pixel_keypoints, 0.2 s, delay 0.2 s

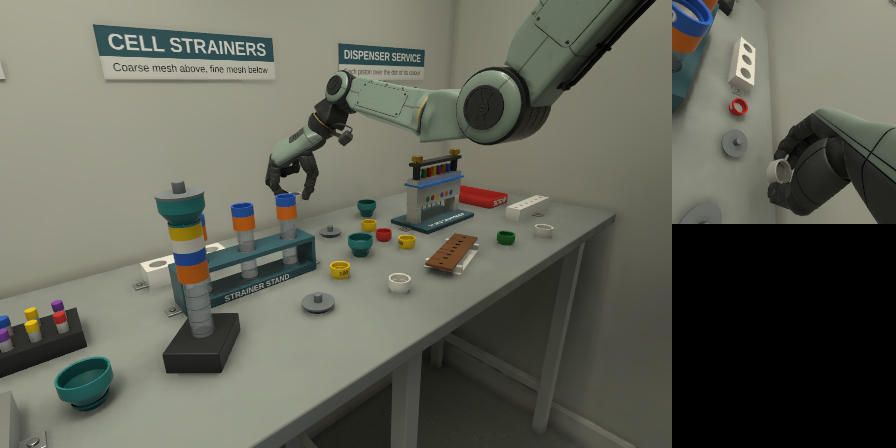R -99 -71 882, 0 80 61, -100 5 -7, 29, tips 19 31 148, 31 79 150, 8 79 149, -14 49 70. Base. Camera 320, -3 -94 -33

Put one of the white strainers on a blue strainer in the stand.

R437352375451431385434433386t501514497i499492498m500494498r500503497 B500500500
